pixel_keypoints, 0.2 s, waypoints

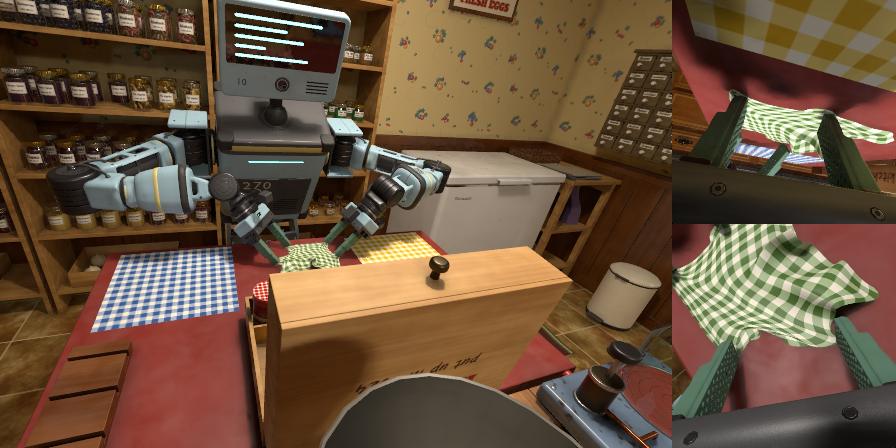R -145 69 832, 60 76 25, -17 43 -89, 79. L -6 59 886, -70 71 3, 42 45 -79, 59. Base. Camera 468, 11 -89 -45

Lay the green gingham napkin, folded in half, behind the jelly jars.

R412490499448530505434561496 L527488503504547501491523511
